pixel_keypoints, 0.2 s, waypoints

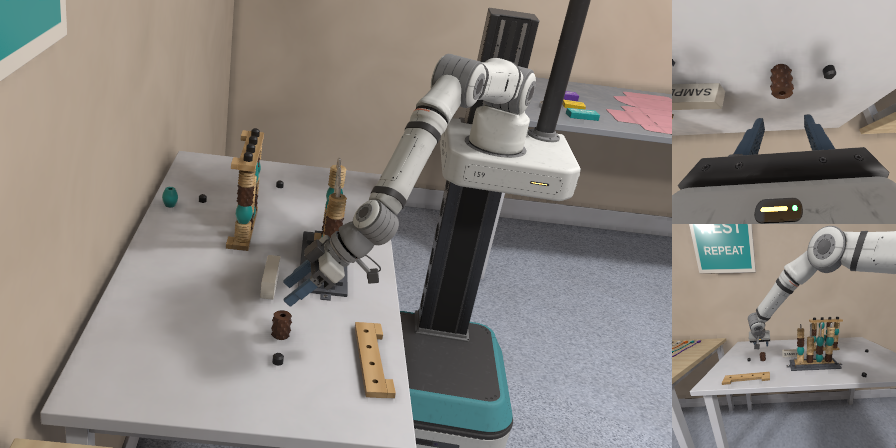R -91 133 1479, -75 61 27, 7 47 -88, 57. Base. Camera 916, 12 -88 -46

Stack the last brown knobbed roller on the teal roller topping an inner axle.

R499544500454582500455613500
